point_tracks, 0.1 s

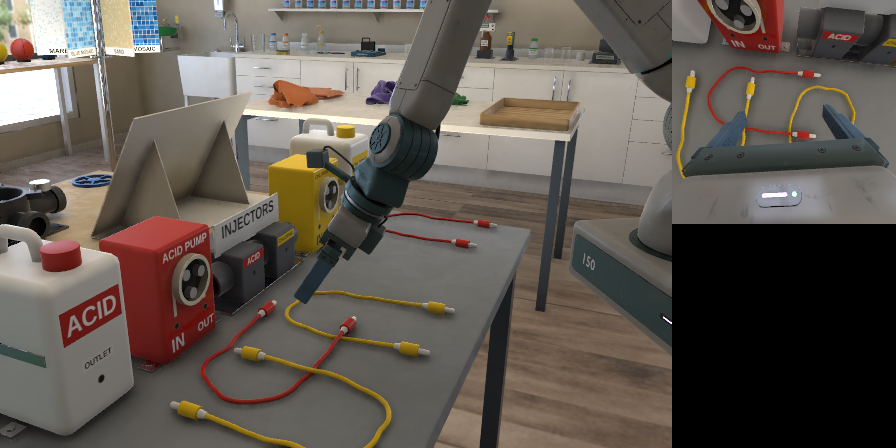R -28 70 898, -51 75 43, 23 -36 90, 110. Base. Camera 472, 0 -94 -33
0: (359.4, 208.4, 0.847)
1: (302.5, 293.7, 0.840)
2: (326.3, 253.9, 0.957)
base: (0.000, 0.000, 0.000)

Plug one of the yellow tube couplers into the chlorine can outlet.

0: (352.8, 222.9, 0.808)
1: (281.8, 303.0, 0.808)
2: (317.6, 262.1, 0.922)
